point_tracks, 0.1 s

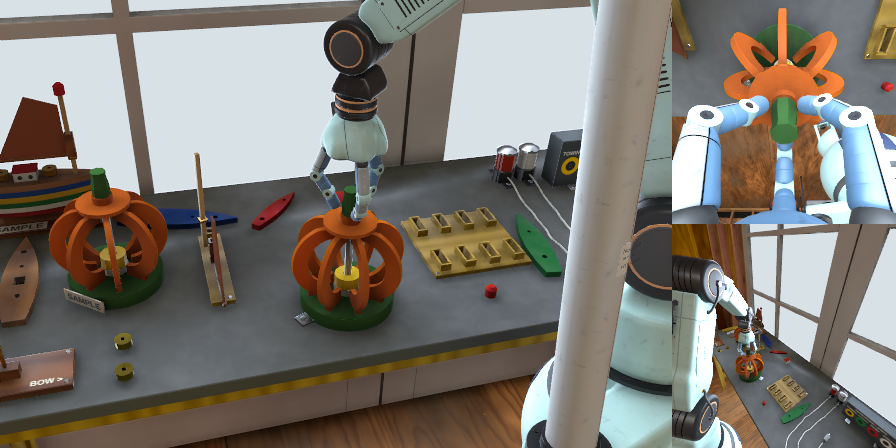R 24 -32 1038, -3 83 55, 97 16 -20, 34, tips 0 -26 146, 21 12 146, -21 13 146. Base. Camera 737, 3 -83 -55
0: (354.0, 130.6, 0.971)
1: (333.5, 199.5, 1.043)
2: (367.8, 205.0, 1.033)
3: (0.000, -0.026, 0.146)
4: (0.021, 0.012, 0.146)
5: (-0.021, 0.013, 0.146)
base: (0.000, 0.000, 0.000)

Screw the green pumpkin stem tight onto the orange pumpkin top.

0: (354.0, 130.4, 0.972)
1: (331.8, 199.1, 1.044)
2: (369.5, 205.0, 1.033)
3: (0.000, -0.027, 0.146)
4: (0.024, 0.014, 0.146)
5: (-0.023, 0.014, 0.146)
